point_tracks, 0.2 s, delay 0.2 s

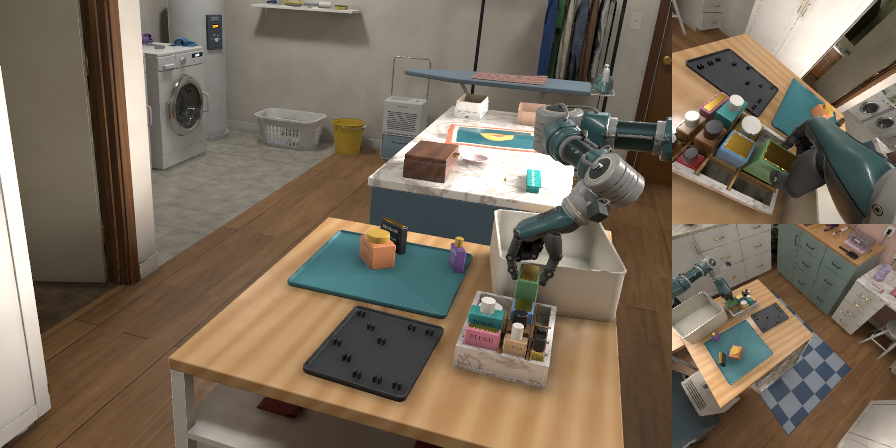R 349 93 1151, -6 93 37, -92 -19 33, 19, tips 15 22 124, 15 69 125, 6 45 63, -10 43 56, -22 42 51. Base. Camera 618, 4 -93 -37
0: (539.5, 212.7, 1.107)
1: (538.7, 276.9, 1.144)
2: (516.5, 272.1, 1.158)
3: (0.015, 0.022, 0.124)
4: (0.015, 0.069, 0.125)
5: (0.006, 0.045, 0.063)
6: (-0.010, 0.043, 0.056)
7: (-0.022, 0.042, 0.051)
base: (0.000, 0.000, 0.000)

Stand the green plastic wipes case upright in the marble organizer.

0: (538.1, 218.1, 1.111)
1: (533.2, 281.2, 1.151)
2: (519.7, 278.2, 1.159)
3: (0.017, 0.041, 0.120)
4: (0.017, 0.051, 0.120)
6: (-0.011, 0.042, 0.056)
